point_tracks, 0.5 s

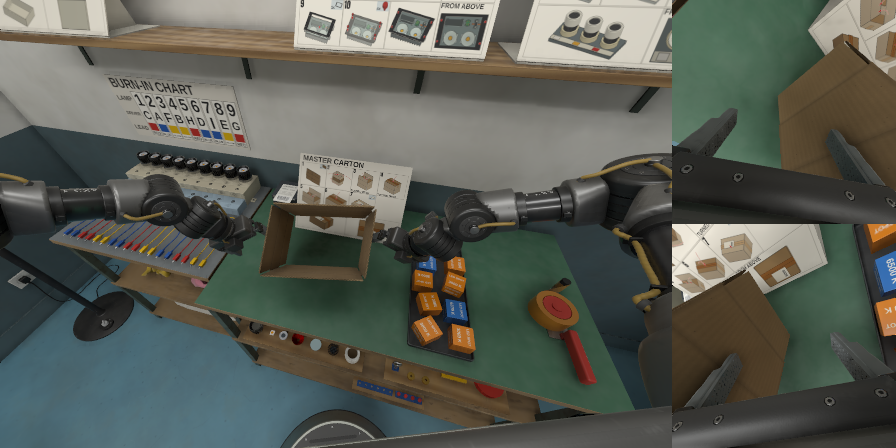R 155 71 714, -29 18 94, 87 45 18, 109. L -239 59 725, 33 35 88, 89 -41 -17, 109. Base. Head -5 47. Camera 759, 0 -69 -73
0: (412.2, 243.0, 0.601)
1: (369.3, 237.5, 0.702)
2: (406.4, 256.8, 0.725)
10: (224.7, 229.6, 0.620)
11: (272.7, 234.1, 0.714)
12: (236.0, 251.6, 0.736)
base: (0.000, 0.000, 0.000)
head: (-0.087, 0.813)

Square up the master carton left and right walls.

0: (438.8, 219.5, 0.645)
1: (389.4, 229.0, 0.714)
2: (421.8, 236.0, 0.772)
10: (255.4, 258.9, 0.538)
11: (297.7, 257.3, 0.651)
12: (260.5, 293.4, 0.628)
head: (-0.089, 0.814)
